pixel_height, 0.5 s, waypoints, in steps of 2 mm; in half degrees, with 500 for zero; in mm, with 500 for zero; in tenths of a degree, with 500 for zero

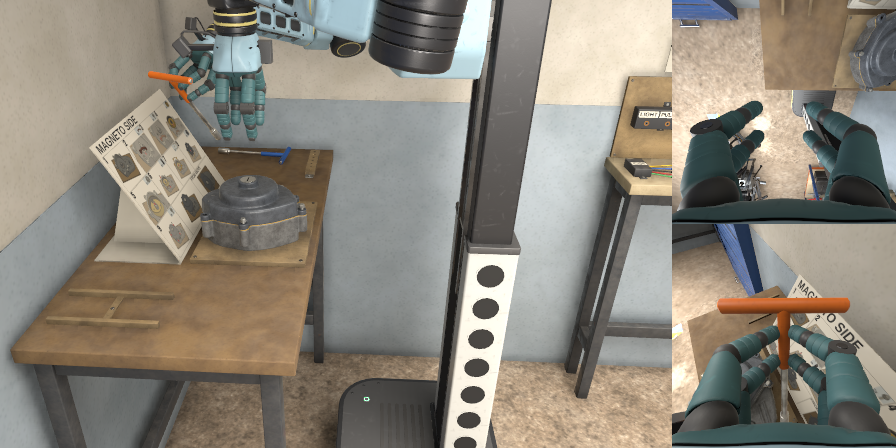R -327 347 1255, -42 59 -69, -85 1 53, 6, tips 18 -11 130, 19 11 131, -19 11 131, -19 -11 131. L -138 287 852, 0 100 1, 6 -1 100, 44, tips 19 31 131, 19 -30 131, -19 -31 131, -19 30 131. Base. Camera 1520, 0 47 88, 100 0 0

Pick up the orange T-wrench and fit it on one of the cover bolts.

R225083611447492535494t500516493i500476488m500475486r500525486 L243123616500500500501t500500500i500500500m500500500r500500500 B500500500
